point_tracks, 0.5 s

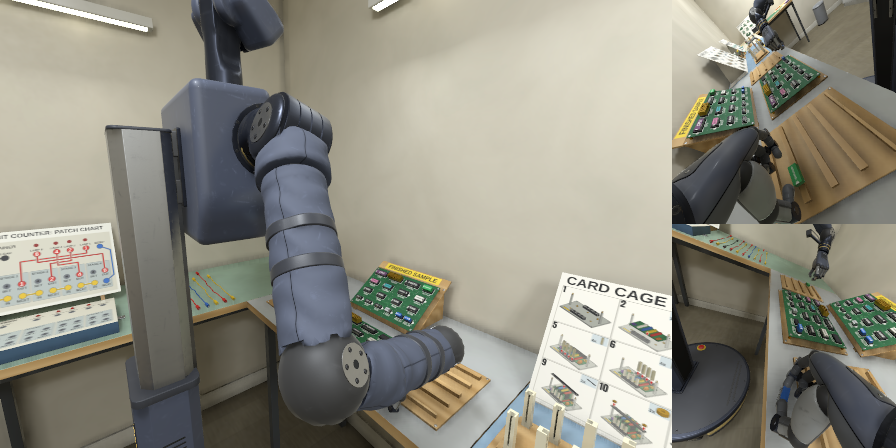R 105 389 657, -23 97 11, -27 -17 95, 7, tips 18 31 106, 18 62 108, 7 44 66, -10 42 59, -21 40 53. L -114 248 1233, 0 98 18, -63 -14 77, 24, tips 17 -19 107, 17 -74 107, 7 -43 74, -10 -40 66, -21 -39 60. Base. Camera 506, 0 -98 -18
0: (396.9, 350.5, 0.644)
1: (385.7, 405.8, 0.644)
2: (380.5, 396.6, 0.670)
3: (0.018, 0.031, 0.106)
4: (0.018, 0.062, 0.108)
5: (0.007, 0.044, 0.066)
6: (-0.010, 0.042, 0.059)
7: (-0.021, 0.040, 0.053)
10: (306.6, 255.3, 1.211)
11: (304.3, 282.0, 1.250)
12: (310.3, 285.1, 1.216)
13: (0.017, -0.019, 0.107)
14: (0.017, -0.074, 0.107)
15: (0.007, -0.043, 0.074)
16: (-0.010, -0.040, 0.066)
17: (-0.021, -0.039, 0.060)
base: (0.000, 0.000, 0.000)

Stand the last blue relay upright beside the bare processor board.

0: (356.9, 348.1, 0.650)
1: (379.4, 392.6, 0.670)
2: (376.4, 386.3, 0.689)
3: (0.018, 0.032, 0.106)
4: (0.019, 0.057, 0.105)
5: (0.007, 0.045, 0.065)
6: (-0.010, 0.043, 0.059)
7: (-0.021, 0.041, 0.053)
10: (306.4, 255.2, 1.211)
11: (304.1, 281.9, 1.249)
12: (310.1, 285.0, 1.216)
